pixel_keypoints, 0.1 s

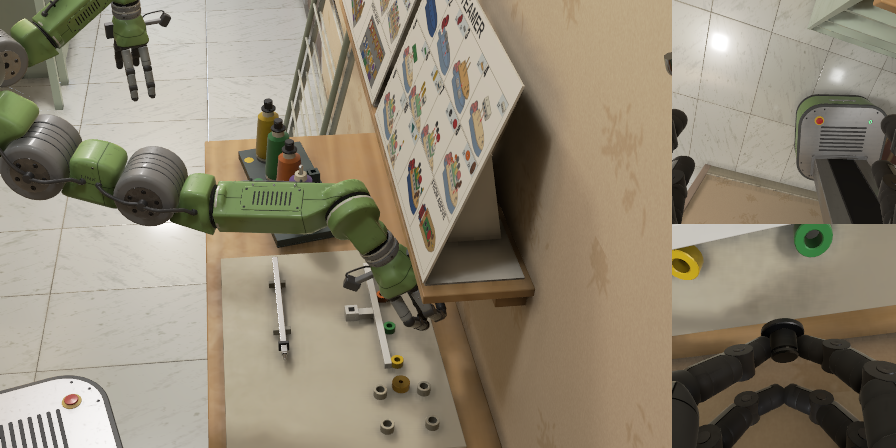R 157 149 1566, 55 68 49, 5 -61 79, 12, tips 18 -14 146, 18 15 147, -18 6 143, -18 -6 143. L -437 -319 2058, -2 79 61, 38 57 -73, 126, tips 18 74 147, 18 -74 147, -18 -74 147, -18 74 147. Base. Camera 1144, 1 -79 -61

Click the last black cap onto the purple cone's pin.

R543523504581601507580589501t500510496i500483493m500493496r500507497 L293205500308304500292258500 B500500500
